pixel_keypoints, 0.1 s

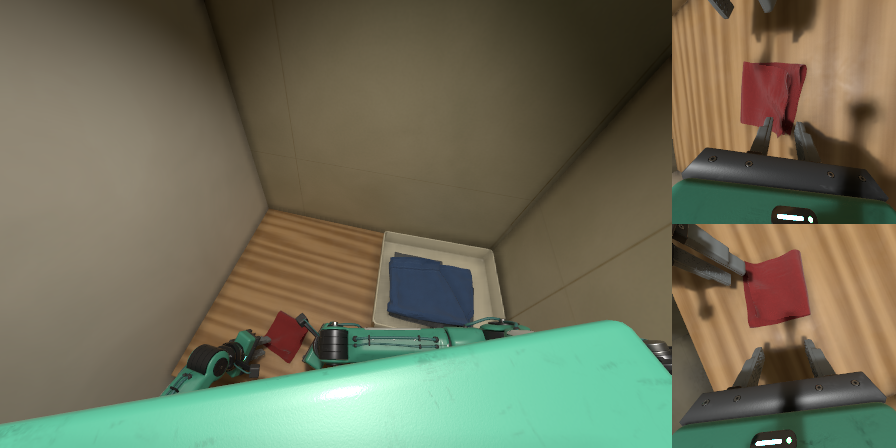R -70 374 767, -32 43 84, 49 -69 54, 60. L -228 384 795, 38 24 89, -42 91 -6, 32. Base. Head -9 52. Camera 905, 0 -62 -79

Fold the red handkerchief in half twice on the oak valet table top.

R487680500 L399689492423692490430669494 B500500500 E501501
